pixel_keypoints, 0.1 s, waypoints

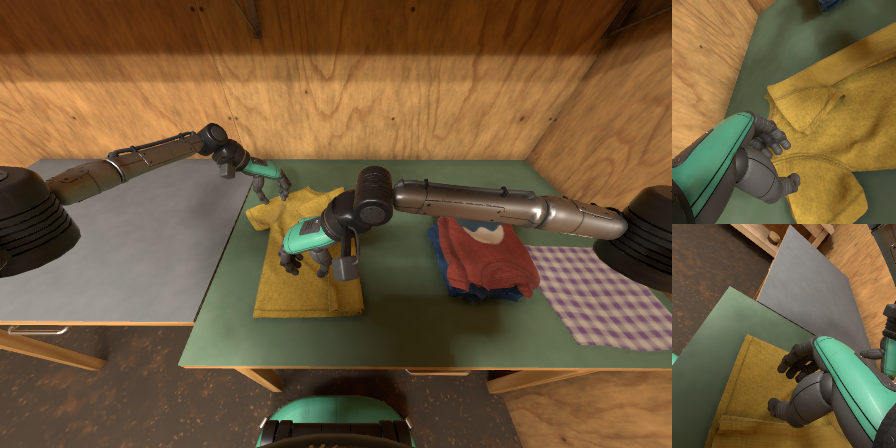R -55 91 442, 0 68 73, -98 -15 14, 35, tips 15 21 124, 21 72 125, 4 72 125, -13 72 122, -28 74 109. L -181 -76 663, 0 68 73, -91 30 -28, 34, tips 15 -22 124, 21 -71 125, 4 -71 126, -13 -72 121, -28 -74 109. Base. Head 0 40. Camera 1293, 0 -68 -74

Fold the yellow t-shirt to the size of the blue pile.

R424538512452597508426588510t500500500i500500500l500500500 L415408498419465500434459497t500500501i500500500m500500500r500500500l500500500 B500500500 E504501
